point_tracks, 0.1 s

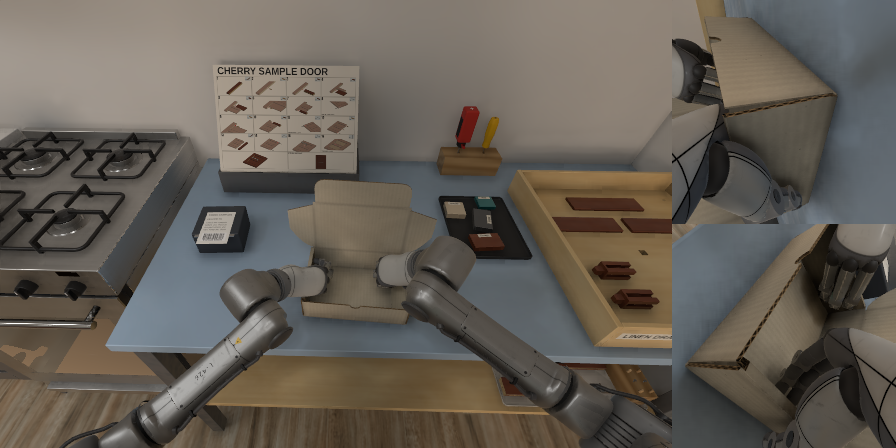R 155 138 766, 34 29 89, -93 -3 37, 34, tips 14 25 134, 25 76 136, 7 76 135, -12 76 132. L -62 116 793, -3 -18 98, -100 -8 -5, 4, tips 17 -42 135, 25 -62 135, 6 -62 132, -11 -61 130. Base. Camera 670, 0 -71 -70
0: (390.6, 273.5, 0.659)
1: (411.8, 282.1, 0.756)
2: (388.8, 279.9, 0.776)
3: (0.014, 0.025, 0.134)
4: (0.025, 0.076, 0.136)
5: (0.007, 0.076, 0.135)
6: (-0.012, 0.076, 0.132)
10: (307.5, 289.0, 0.675)
11: (305.1, 270.0, 0.792)
12: (314.7, 270.7, 0.794)
13: (0.017, -0.042, 0.135)
14: (0.025, -0.062, 0.135)
15: (0.006, -0.062, 0.132)
16: (-0.011, -0.061, 0.130)
base: (0.000, 0.000, 0.000)

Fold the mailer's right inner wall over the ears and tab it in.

0: (391.9, 270.9, 0.666)
1: (411.1, 278.7, 0.766)
2: (389.3, 277.5, 0.784)
3: (0.014, 0.025, 0.135)
4: (0.025, 0.072, 0.136)
6: (-0.011, 0.076, 0.132)
10: (307.6, 290.5, 0.679)
11: (305.8, 271.5, 0.797)
12: (313.9, 272.1, 0.798)
13: (0.018, -0.078, 0.117)
14: (0.022, -0.041, 0.126)
15: (0.006, -0.060, 0.131)
16: (-0.011, -0.058, 0.129)
